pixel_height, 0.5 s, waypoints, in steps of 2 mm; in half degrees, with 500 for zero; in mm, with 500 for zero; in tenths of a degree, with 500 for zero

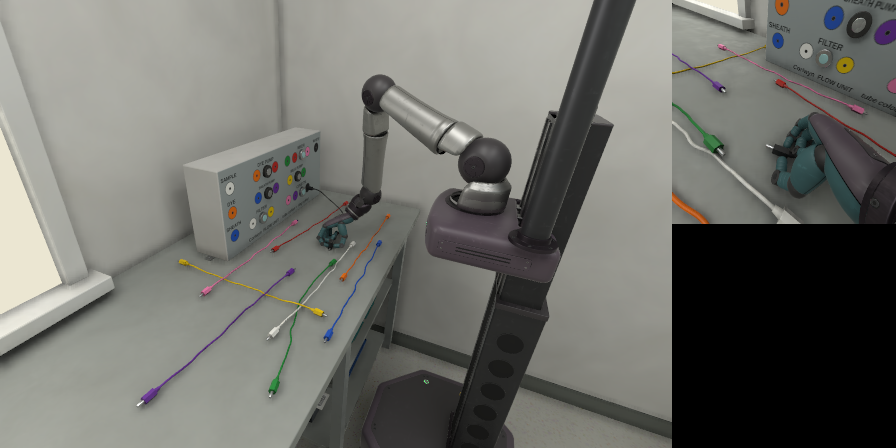R 5 619 1027, -9 90 -43, -98 -1 18, 6, tips 18 32 106, 18 62 108, 6 44 74, -10 40 66, -21 39 60. Base. Camera 1455, 2 45 89, 100 -4 0

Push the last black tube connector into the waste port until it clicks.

R330249416500500500494t503529482i506472481m500500497r500500496l501500497 B500500500
